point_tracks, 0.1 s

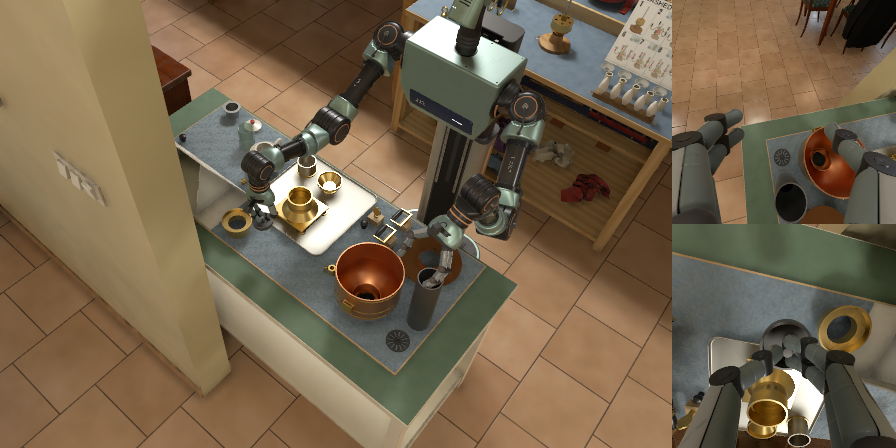R -226 -21 1899, -3 60 80, -91 -35 23, 0, tips 0 -9 145, 12 8 147, -12 8 147. L 194 103 1481, -60 74 30, -58 -66 48, 89, tips 0 54 146, 12 -52 147, -12 -52 147. Base. Camera 1664, 4 -61 -80
0: (259.4, 191.4, 1.803)
1: (265.1, 217.3, 1.896)
2: (259.4, 215.0, 1.901)
3: (0.000, -0.009, 0.145)
4: (0.012, 0.008, 0.147)
5: (-0.012, 0.008, 0.147)
10: (447.2, 229.0, 1.445)
11: (400.7, 250.3, 1.507)
12: (429.6, 281.5, 1.454)
13: (0.000, 0.054, 0.146)
14: (0.012, -0.052, 0.147)
15: (-0.012, -0.052, 0.147)
base: (0.000, 0.000, 0.000)

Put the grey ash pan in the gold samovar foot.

0: (261.3, 188.9, 1.801)
1: (266.6, 215.1, 1.895)
2: (261.0, 212.8, 1.899)
3: (0.000, -0.006, 0.144)
4: (0.012, 0.004, 0.146)
5: (-0.012, 0.006, 0.146)
10: (450.3, 225.8, 1.445)
11: (403.5, 247.2, 1.507)
12: (432.5, 278.3, 1.454)
base: (-0.043, 0.005, -0.001)
